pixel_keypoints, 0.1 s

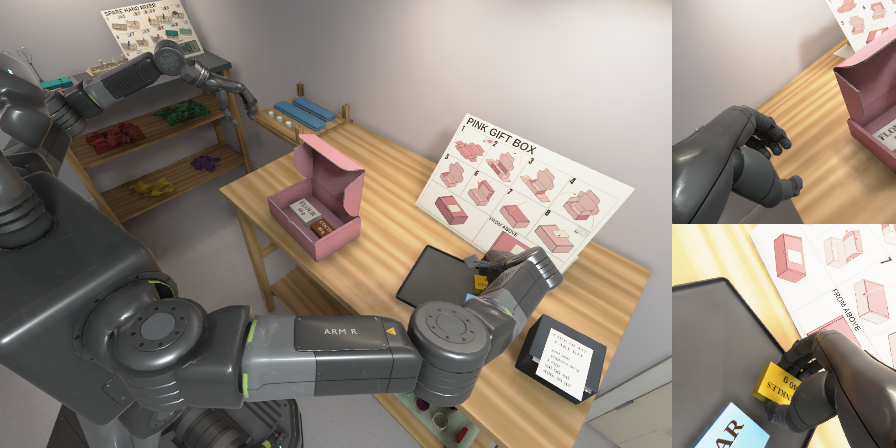R 370 146 814, 0 70 72, 22 -70 68, 37, tips 15 21 124, 21 73 126, 4 73 125, -13 73 121, -27 70 109. L -266 -302 940, 22 74 64, -86 45 -22, 34, tips 15 -22 125, 21 -72 126, 4 -71 125, -13 -72 122, -28 -74 109. Base. Camera 1530, 0 -70 -72

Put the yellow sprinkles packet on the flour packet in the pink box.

R667534486650592494648571482t501518496i499489498m500494499r500498499l500498500 L388277500399346501414337499t500500499i500500499m499500500r500501500l500500500 B500500500
